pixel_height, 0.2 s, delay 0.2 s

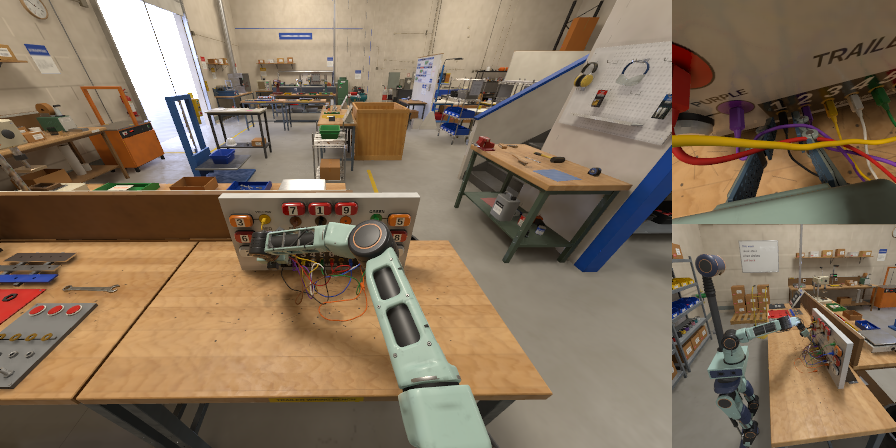R -218 649 681, 1 81 59, 100 -2 1, 30. Base. Head 0 34. Camera 728, 0 56 83, 100 0 0

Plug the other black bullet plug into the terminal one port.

R279263102499500500501 B500500500
